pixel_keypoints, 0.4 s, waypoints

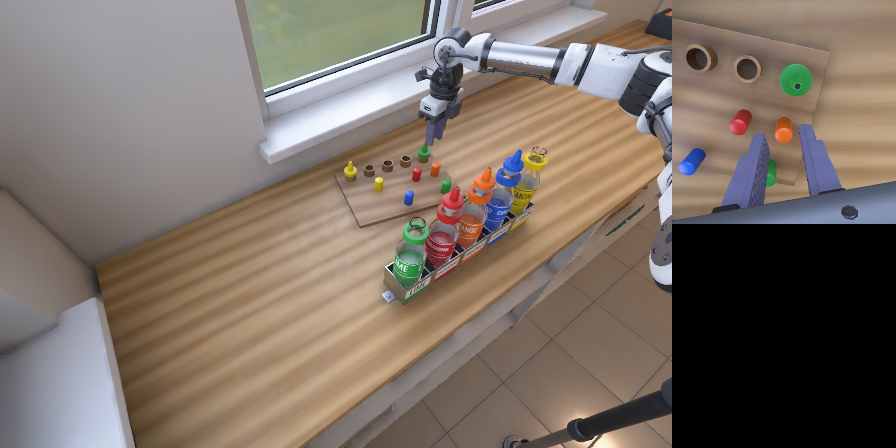R 257 -227 894, 4 65 76, 73 -53 42, 27. Base. Camera 661, -4 -65 -76

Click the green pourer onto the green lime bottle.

R599307547586374543597363542 B500500500
